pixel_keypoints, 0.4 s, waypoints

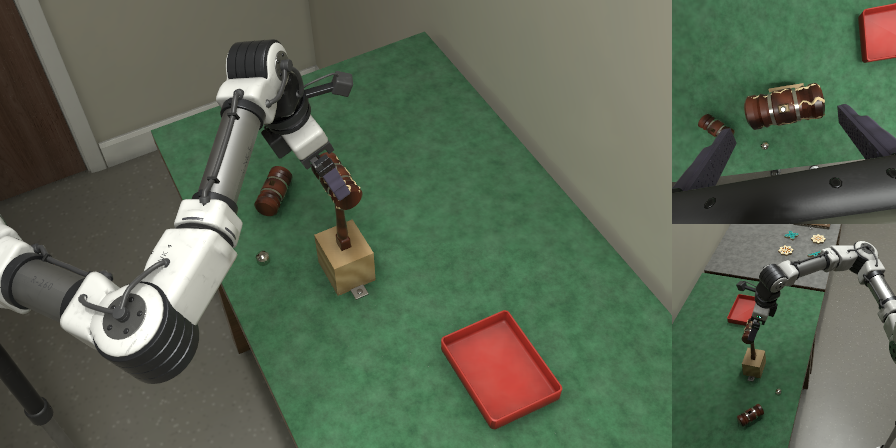R -21 -86 1265, 34 49 80, 47 65 -60, 110. Camera 1189, -8 -63 -77

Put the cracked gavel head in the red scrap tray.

R471370534488410522513467542
